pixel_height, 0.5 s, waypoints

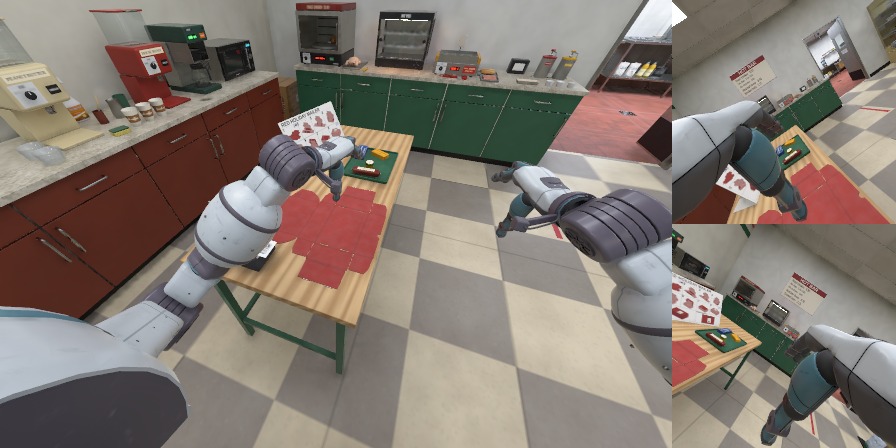R 409 370 445, 9 87 49, 15 -50 85, 119, tips 21 -14 152, 30 130 154, 6 130 155. L 31 372 577, 25 87 43, -43 50 -75, 119, tips 21 14 152, 30 -130 154, 6 -130 154. Base. Head 20 45. Camera 724, 0 70 71, 100 0 0

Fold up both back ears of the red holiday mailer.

R501202354t500500500i500500500m500500500 L346173353 B508478521
